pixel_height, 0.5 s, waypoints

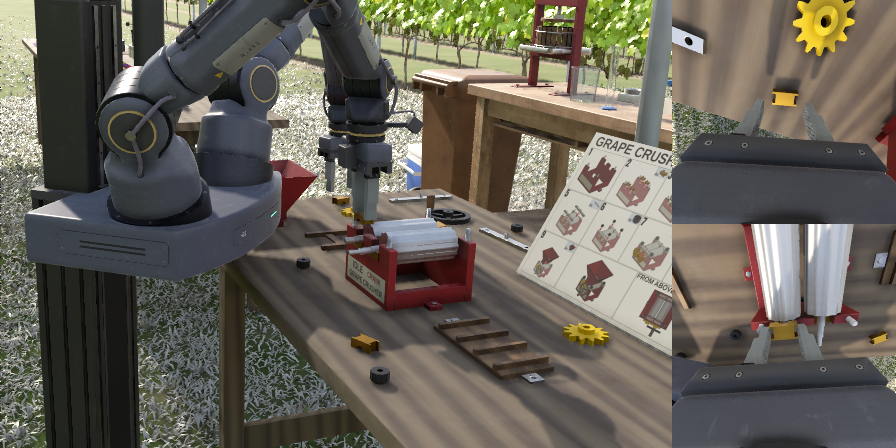R 63 376 1430, 2 100 1, 39 0 -92, 37. L 28 473 2026, 0 100 0, -77 0 -64, 54. Base. Camera 519, 1 27 96, 100 -4 0

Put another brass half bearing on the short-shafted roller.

R363216129500500500490 L340194022500500500500 B500500500
